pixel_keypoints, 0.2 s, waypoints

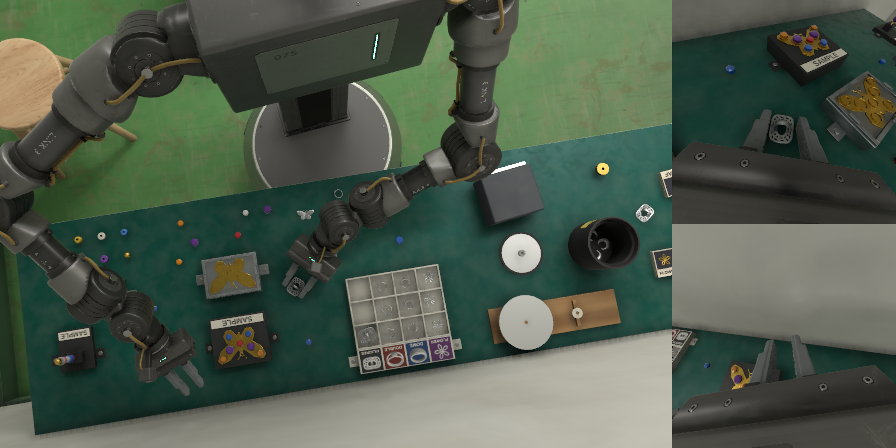R -298 332 1181, 40 76 51, -87 50 -5, 22. L -94 145 1326, -48 71 51, -81 -59 6, 36. Base. Camera 1354, 0 -11 -99

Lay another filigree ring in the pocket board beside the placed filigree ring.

R323682500 L483538500452585499464598500 B500500500
